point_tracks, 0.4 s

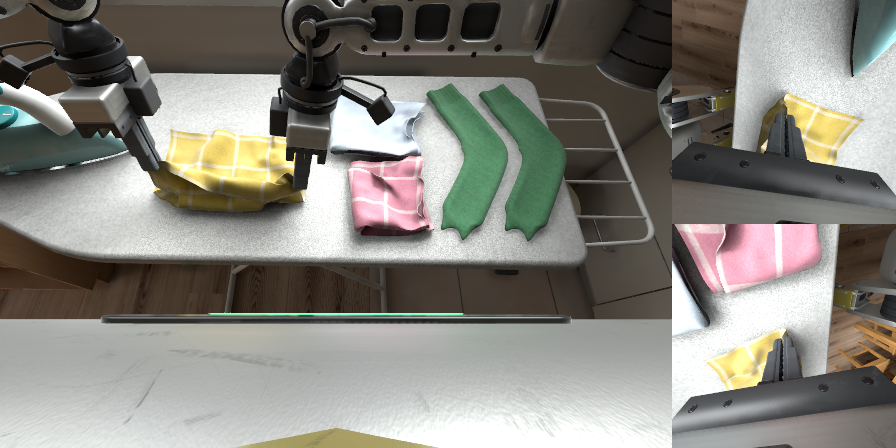R -51 -66 465, -17 65 74, 5 76 -65, 2. L -265 -91 457, 0 66 75, 0 -75 66, 2. Base. Head 0 66. Camera 1324, 0 -41 -91
0: (308.8, 100.6, 0.376)
1: (299.9, 172.6, 0.472)
2: (299.6, 182.5, 0.458)
10: (102.7, 74.5, 0.366)
11: (151.7, 154.4, 0.464)
12: (145.8, 164.1, 0.450)
base: (0.000, 0.000, 0.000)
head: (0.000, 1.150)

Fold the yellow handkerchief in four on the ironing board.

0: (309.8, 91.7, 0.401)
1: (301.0, 168.6, 0.488)
2: (300.9, 176.2, 0.473)
10: (122.3, 68.1, 0.401)
11: (161.0, 149.4, 0.490)
12: (154.6, 157.3, 0.473)
